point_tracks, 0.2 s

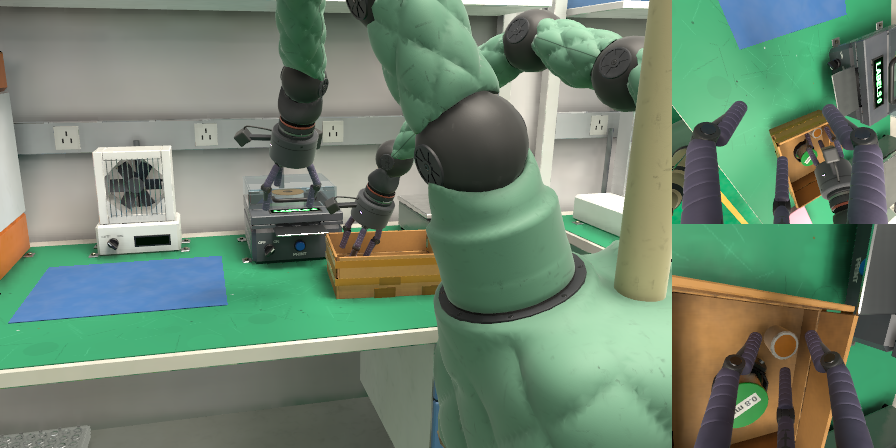R 40 62 1324, -32 80 50, -69 -56 46, 53. L -99 -50 1137, -19 78 59, -34 -62 71, 86. Camera 463, 0 -97 -26
0: (372.1, 207.1, 1.264)
1: (364.7, 260.7, 1.307)
2: (341.6, 241.5, 1.341)
10: (292.6, 142.7, 1.066)
11: (276.0, 181.1, 1.175)
12: (291.5, 213.6, 1.100)

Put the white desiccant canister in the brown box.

0: (379.3, 178.0, 1.232)
1: (371.6, 234.1, 1.275)
2: (347.7, 215.2, 1.308)
10: (292.8, 142.7, 1.066)
11: (276.0, 181.0, 1.175)
12: (291.5, 213.6, 1.100)
